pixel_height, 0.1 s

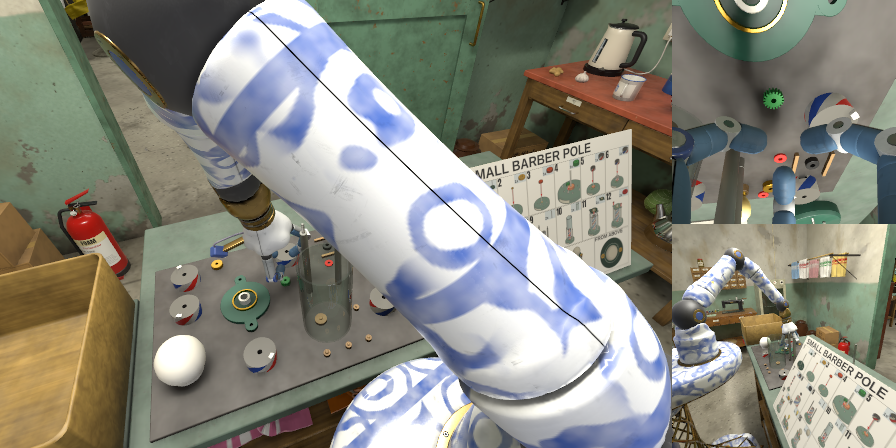R -115 512 468, 14 96 22, 6 -23 97, 29, tips 0 -23 133, 19 11 133, -20 11 132. Base. Camera 589, -1 66 75, 100 1 0

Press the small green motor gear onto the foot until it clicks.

R284270042498495500500t500500500i500500500m500500501 B500500500
